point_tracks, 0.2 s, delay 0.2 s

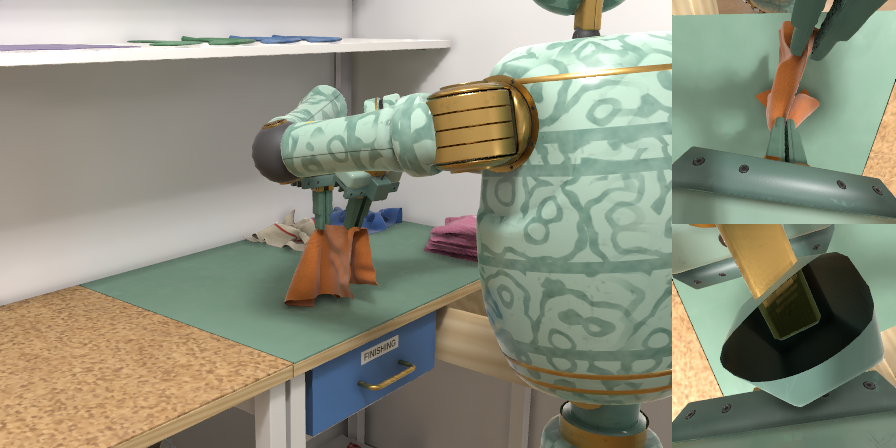R 31 -4 1434, -24 79 56, 82 -14 56, 7. L -25 -3 1515, 1 97 24, -81 15 -57, 2. Base. Camera 1312, 0 -97 -24
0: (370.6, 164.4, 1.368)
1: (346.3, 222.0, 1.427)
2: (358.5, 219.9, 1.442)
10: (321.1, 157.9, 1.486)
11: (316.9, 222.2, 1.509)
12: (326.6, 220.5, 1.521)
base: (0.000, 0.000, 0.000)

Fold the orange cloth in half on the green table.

0: (369.1, 169.2, 1.371)
1: (345.1, 226.4, 1.431)
2: (356.6, 224.4, 1.445)
10: (321.3, 172.5, 1.492)
11: (317.5, 236.2, 1.516)
12: (326.2, 234.6, 1.527)
